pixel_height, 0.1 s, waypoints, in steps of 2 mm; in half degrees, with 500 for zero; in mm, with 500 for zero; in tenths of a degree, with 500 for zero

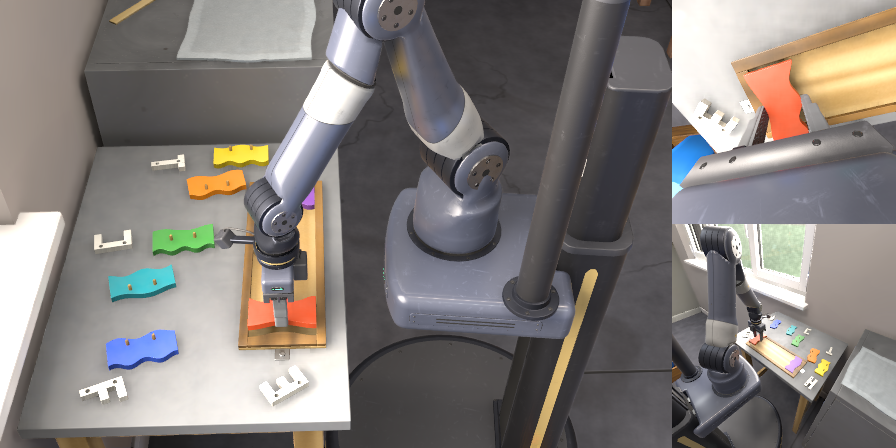R -93 1024 848, 0 100 0, -4 0 100, 49. Base. Camera 1921, 0 70 71, 100 0 0

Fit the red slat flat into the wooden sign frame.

R281306446501499500490 B500500500
